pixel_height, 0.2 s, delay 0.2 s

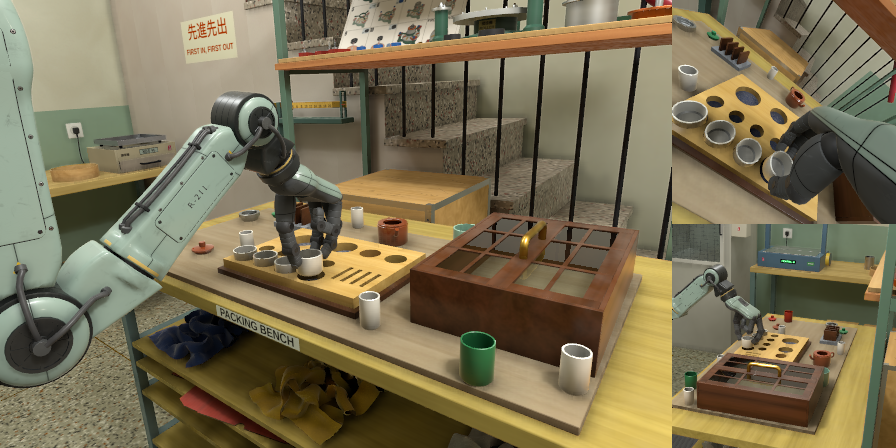R -61 267 726, 0 100 0, 63 0 77, 38, tips 19 25 148, 31 83 150, 8 83 150, -13 52 67. Base. Camera 351, -2 29 96, 100 5 0

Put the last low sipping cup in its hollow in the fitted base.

R308252081500500500486t501510498i499495499m500495498r500499500 B500500500
